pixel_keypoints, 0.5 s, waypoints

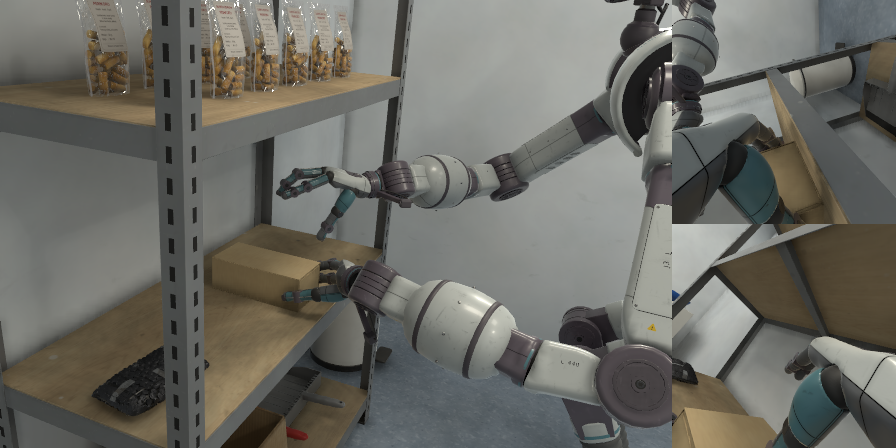R -70 -24 1304, -73 67 -10, -54 -66 -53, 119, tips 21 -14 152, 30 130 154, 6 130 154. L -71 134 1264, -89 14 44, -39 30 -87, 99, tips 22 0 154, 30 -119 155, 5 -119 154. Camera 601, 7 -94 -34

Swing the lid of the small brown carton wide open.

R505462501475541493448471495t500500500i500500500m500500500 L516582500456604505477576495t500478501i499514502m500511500
